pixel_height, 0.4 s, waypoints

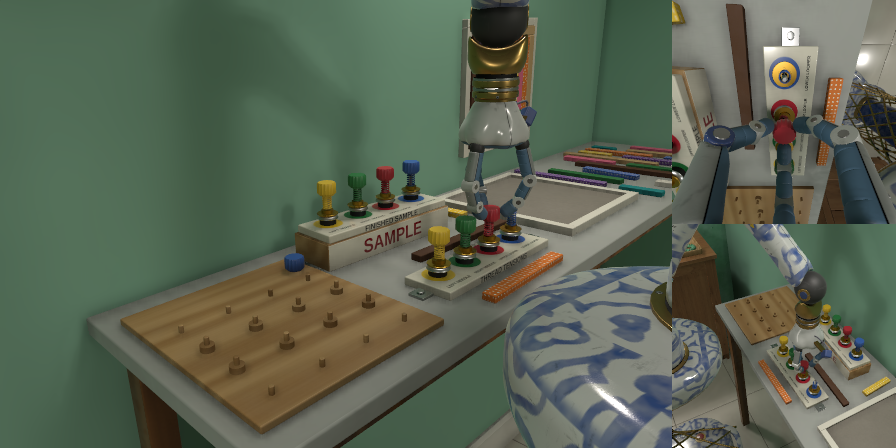R 209 236 760, 0 100 0, 24 0 -97, 27, tips 0 -21 146, 20 9 146, -18 11 146. Base. Camera 314, -1 32 95, 100 4 0

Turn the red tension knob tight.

R489207076500499500510t500496500i503503500m495502500 B500500500
